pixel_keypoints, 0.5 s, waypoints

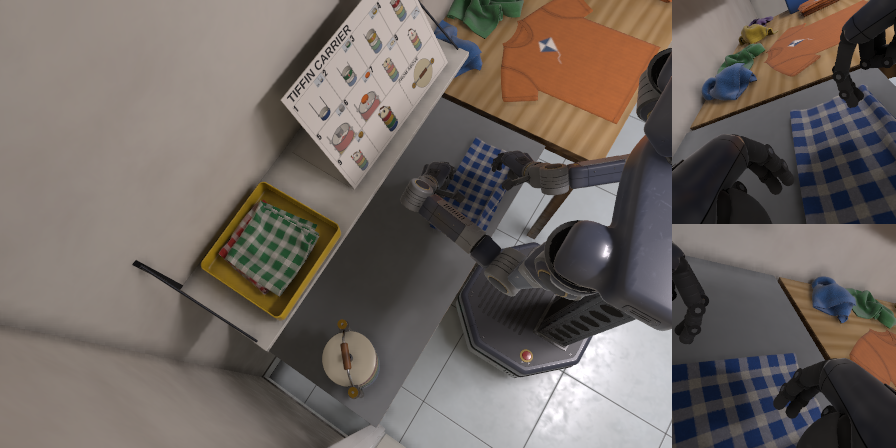R 492 -141 1494, -7 35 93, -26 -91 32, 44, tips 15 17 124, 24 76 126, 7 76 125, -10 40 66, -22 39 59. L 331 -117 1513, 36 30 88, -29 94 -20, 43, tips 15 -18 124, 24 -76 125, 6 -76 125, -10 -40 66, -22 -39 60. Base. Camera 1484, -13 -34 -93

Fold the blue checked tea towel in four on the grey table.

R673429504658468506657434506t500500500i500500500m500500500r500500500l500500500 L614398521612441518626419514t500500500i500500500m500501500r500500500l501500499 B500500500
